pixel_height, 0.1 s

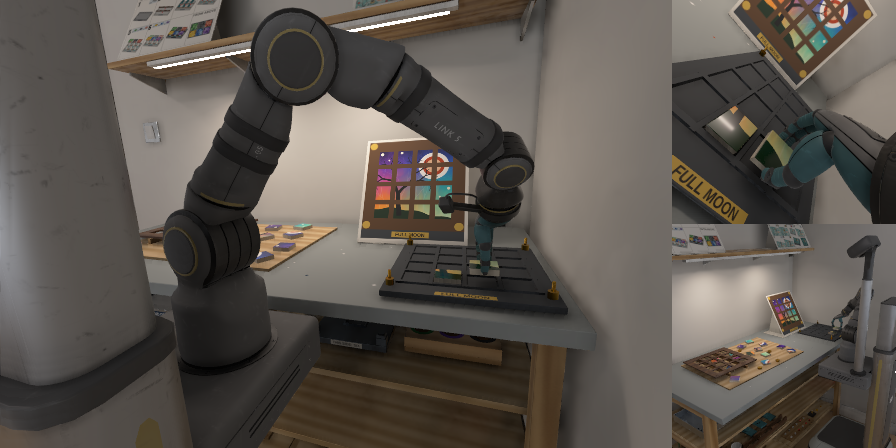R 257 218 579, 0 100 0, 35 0 94, 43, tips 13 11 104, 17 67 105, 3 67 105. Base. Camera 273, -1 22 98, 100 6 0

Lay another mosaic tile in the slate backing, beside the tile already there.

R482263051500500500486t501512498i500492499m500495499
